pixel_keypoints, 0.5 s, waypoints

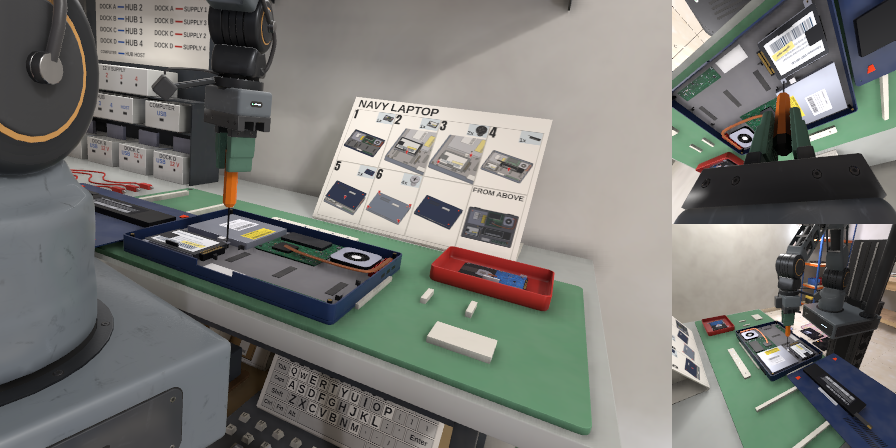R -150 -91 658, -12 95 27, -68 -28 68, 18. Base. Camera 257, 12 -96 -27

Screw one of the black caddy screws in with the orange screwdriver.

R402282493391411495403408494
